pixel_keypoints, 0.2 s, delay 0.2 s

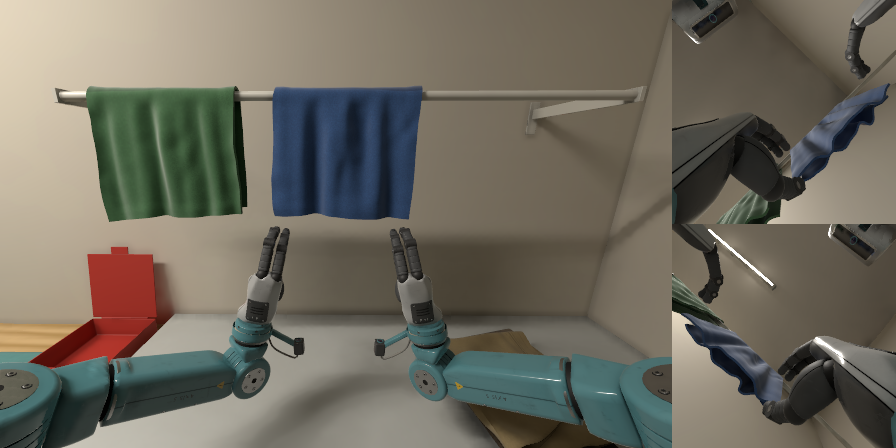R 111 37 486, -13 -81 58, -16 -56 -81, 44, tips 15 18 124, 21 76 125, 4 77 126. L -98 36 487, 14 -81 57, -15 55 82, 44, tips 15 -17 124, 21 -76 126, 4 -77 126. Base. Head 0 15. Camera 1347, 0 -97 -26

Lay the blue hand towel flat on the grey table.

R579603542560526539560496534t500500500i500500500m500500500 L431605534449525528449498531t500500500i500500500m500500499 B500500500
